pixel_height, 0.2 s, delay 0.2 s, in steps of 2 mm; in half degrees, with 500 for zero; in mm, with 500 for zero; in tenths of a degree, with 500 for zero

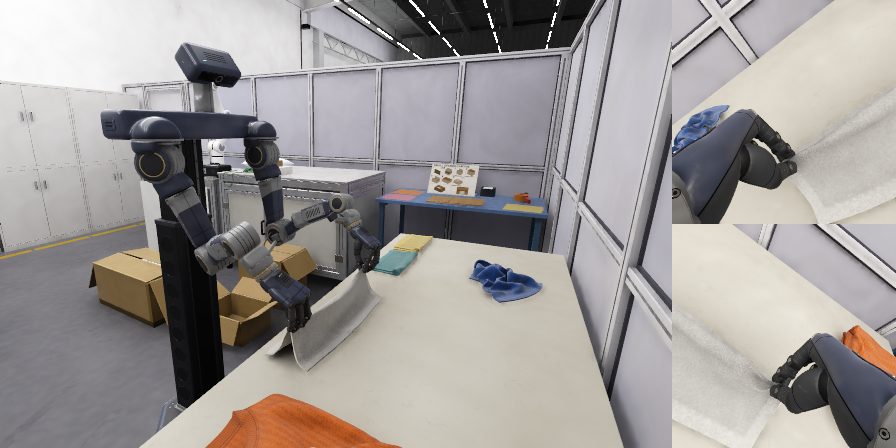R -87 440 767, 8 99 11, 92 -3 -39, 1, tips 17 33 125, 22 49 125, 7 48 125, -12 47 122, -28 49 109. L 98 440 1106, -5 99 -13, -84 3 54, 2, tips 16 -33 125, 21 -48 125, 6 -51 125, -13 -47 122, -28 -49 110. Base. Camera 1346, 0 25 97, 100 -1 0

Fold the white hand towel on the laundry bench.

R292301477500500500499t503540480i496478489m497491494l500500500 L360253477500500500498t505460480i498521489m499511494l500500500 B500500500
